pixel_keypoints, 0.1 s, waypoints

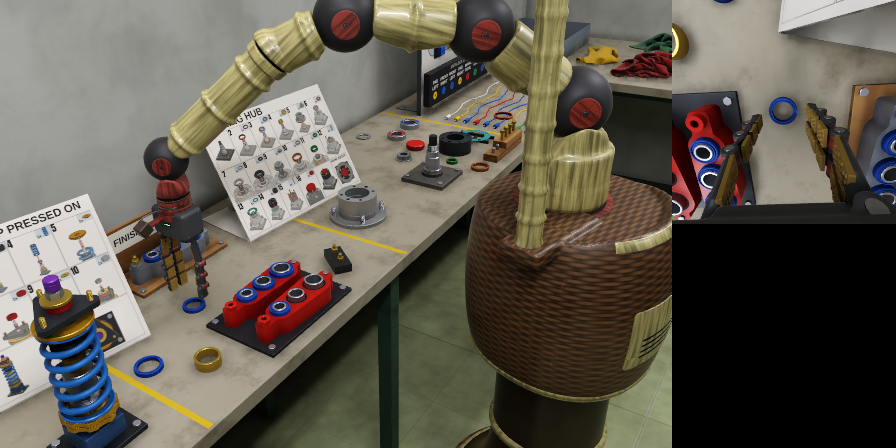R -301 122 1352, 5 88 48, -81 -25 53, 61. Base. Camera 799, -5 -88 -48

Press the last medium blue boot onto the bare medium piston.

R344511501367596500340578500 B500501500
